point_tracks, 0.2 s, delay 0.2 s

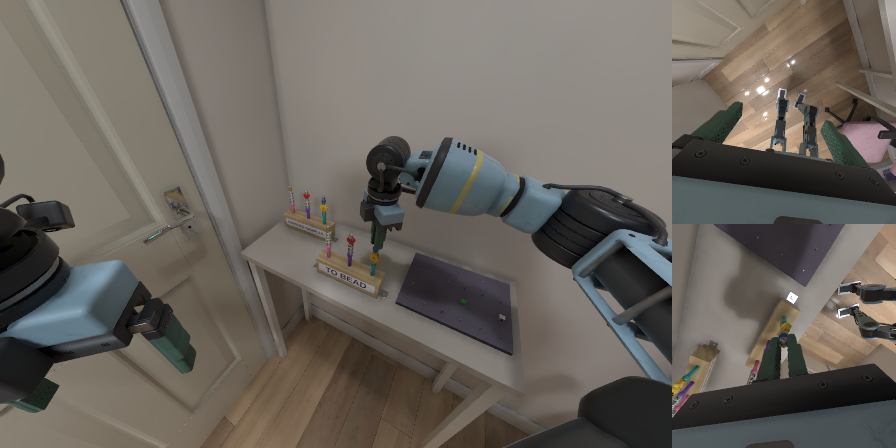R 100 44 547, 0 81 59, 24 58 -78, 11. L -211 144 214, 0 80 60, 97 -15 21, 110. Base. Camera 1340, 0 -80 -60
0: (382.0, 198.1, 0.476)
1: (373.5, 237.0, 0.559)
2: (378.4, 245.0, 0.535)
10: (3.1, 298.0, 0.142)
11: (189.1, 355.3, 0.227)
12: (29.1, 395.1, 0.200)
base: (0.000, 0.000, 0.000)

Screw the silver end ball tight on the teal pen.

0: (382.1, 198.1, 0.476)
1: (372.2, 234.6, 0.567)
2: (380.0, 247.7, 0.528)
